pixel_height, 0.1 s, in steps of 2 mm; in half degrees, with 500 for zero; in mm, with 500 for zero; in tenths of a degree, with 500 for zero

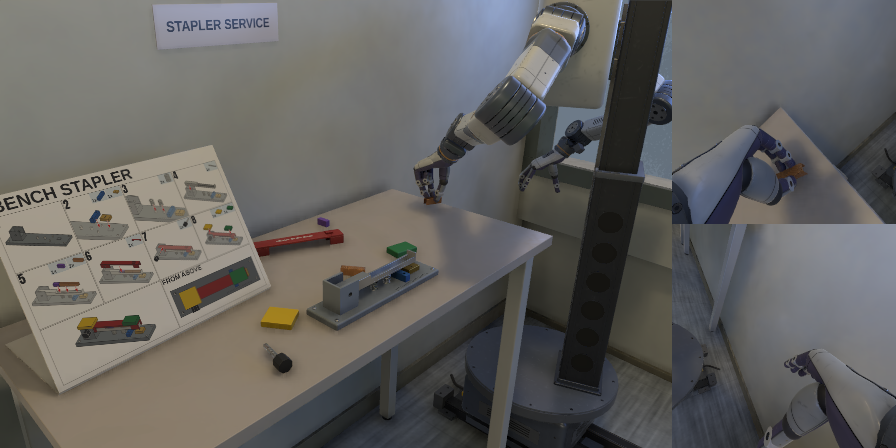R 710 630 1861, 0 100 0, -98 0 17, 96, tips 15 -12 123, 21 106 124, 4 106 125, -13 107 122, -28 104 102. L 259 501 1422, -1 100 0, 59 1 -81, 9, tips 15 -33 125, 24 -55 126, 7 -58 125, -10 -41 57, -22 -41 51. Base. Camera 1339, 0 38 93, 100 0 0

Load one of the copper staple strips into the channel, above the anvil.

R539188355 L431190430500497500491t501490497i498506498m500503499r500498499l500500500
